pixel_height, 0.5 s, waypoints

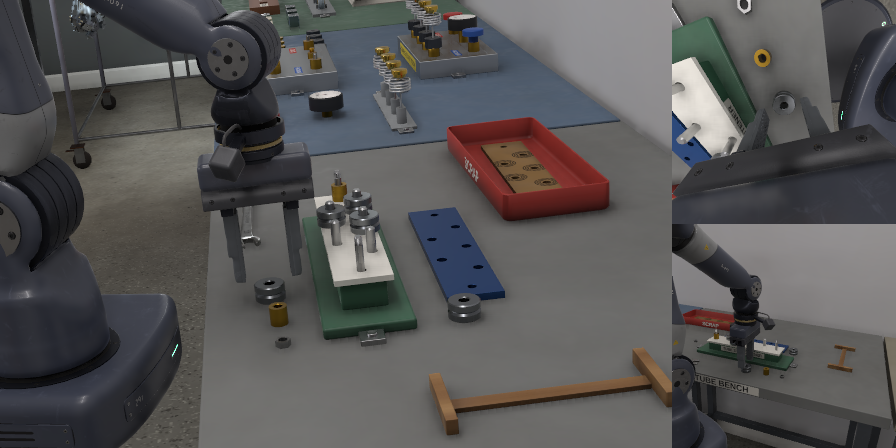R -109 417 1063, 1 100 0, -100 1 -10, 46. Base. Camera 454, -3 34 94, 100 9 0

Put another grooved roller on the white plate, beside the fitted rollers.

R270287012
